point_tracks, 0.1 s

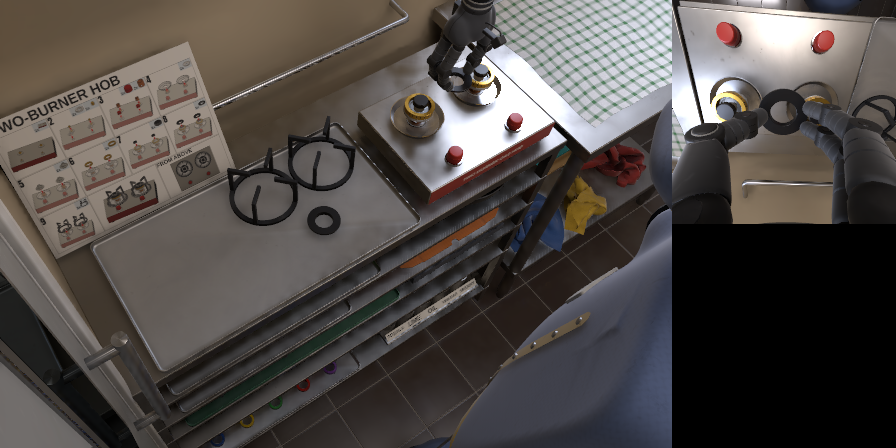R 258 -322 1427, -5 53 85, -82 46 -34, 44, tips 0 -33 177, 15 34 178, -15 34 178. Base. Camera 1229, 4 -53 -85
0: (468.7, 27.4, 1.326)
1: (467.9, 65.6, 1.438)
2: (444.7, 77.1, 1.416)
3: (0.000, -0.033, 0.177)
4: (0.015, 0.034, 0.178)
5: (-0.015, 0.034, 0.178)
base: (0.000, 0.000, 0.000)

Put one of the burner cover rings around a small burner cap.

0: (484.7, 14.5, 1.347)
1: (480.4, 54.1, 1.457)
2: (462.9, 62.8, 1.441)
3: (0.000, -0.007, 0.167)
4: (0.015, 0.012, 0.172)
5: (-0.015, 0.012, 0.172)
